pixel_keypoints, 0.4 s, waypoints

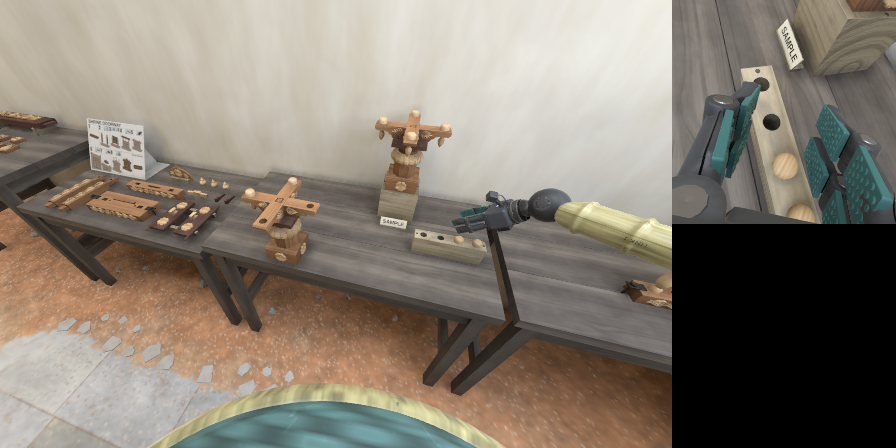R 428 -9 837, -51 17 84, 70 -48 52, 50. Base. Head 9 43. Camera 735, 0 -74 -68

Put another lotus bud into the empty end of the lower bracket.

R667498540625513538634499535 B500500500 E499500
